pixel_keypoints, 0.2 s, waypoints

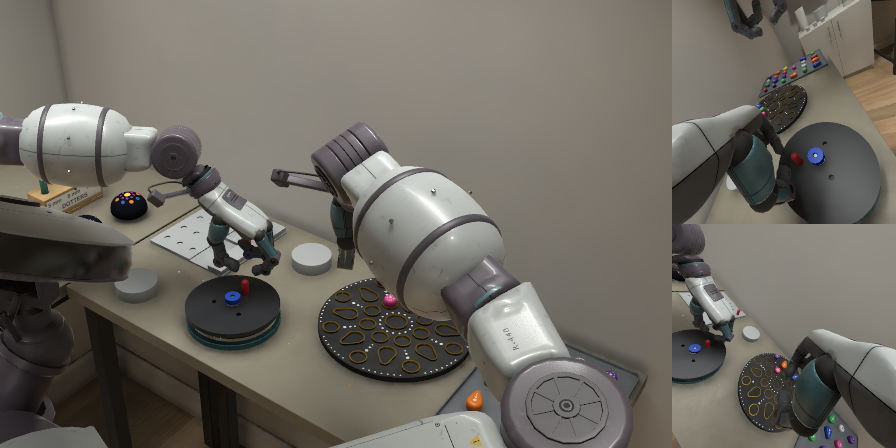R 27 47 1274, -2 85 53, 26 -51 82, 13, tips 24 35 133, 26 82 135, 9 54 93. L -162 87 1506, 3 85 53, -97 -11 23, 11, tips 24 -36 133, 26 -80 136, 9 -54 92. Camera 962, 2 -84 -54

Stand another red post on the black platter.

R519443500514554499519535502t501500500i500499500m500501500 L407463528404544528421548527t500500500i500500500m500500499
